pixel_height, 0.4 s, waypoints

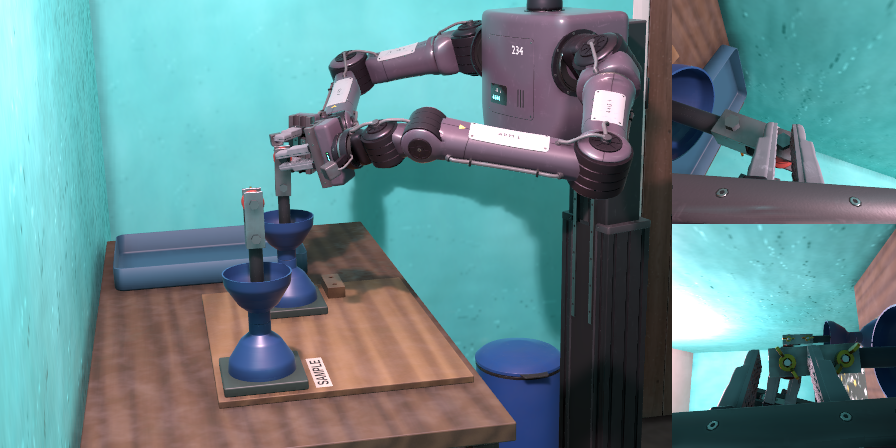R -113 381 1943, -41 -2 -91, -4 100 0, 42. L -104 383 1877, -84 21 50, -26 -96 -4, 12. Base. Camera 683, -1 26 97, 100 3 0

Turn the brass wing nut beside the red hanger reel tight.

R278153299500500500500 L285159301500500501488 B500500500
